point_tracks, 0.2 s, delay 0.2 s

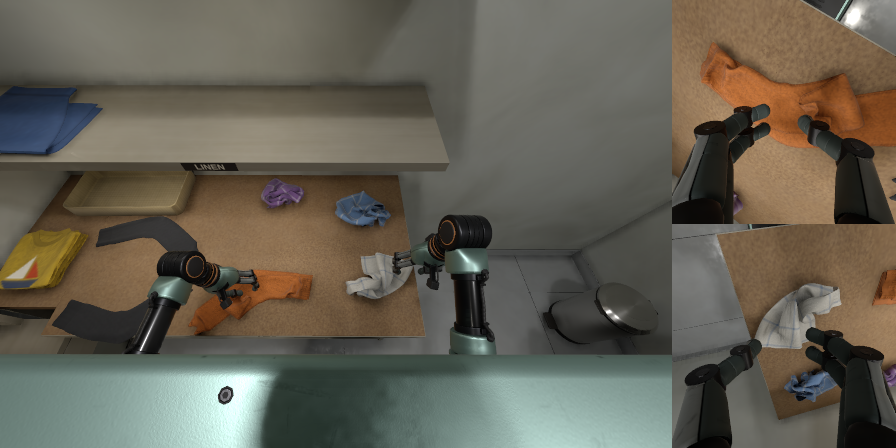R 201 121 686, -17 45 88, -98 -18 -10, 49, tips 0 -34 146, 12 32 146, -12 32 146. L -267 192 750, 28 43 86, -86 51 2, 30, tips 0 24 145, 12 -23 146, -12 -23 146. Base. Head 0 58. Camera 1618, 0 -53 -85
0: (432.0, 252.6, 0.580)
1: (421.4, 269.9, 0.689)
2: (397.3, 265.9, 0.682)
3: (0.000, -0.034, 0.146)
4: (0.012, 0.032, 0.146)
5: (-0.012, 0.032, 0.146)
10: (217.3, 278.1, 0.647)
11: (237.6, 292.0, 0.751)
12: (251.9, 283.5, 0.750)
13: (0.000, 0.024, 0.145)
14: (0.012, -0.023, 0.146)
15: (-0.012, -0.023, 0.146)
base: (0.000, 0.000, 0.000)
head: (0.001, 1.012)

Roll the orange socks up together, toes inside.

5: (-0.012, 0.033, 0.146)
10: (196.3, 282.7, 0.636)
11: (214.8, 297.3, 0.738)
12: (229.2, 285.8, 0.747)
head: (0.000, 1.011)
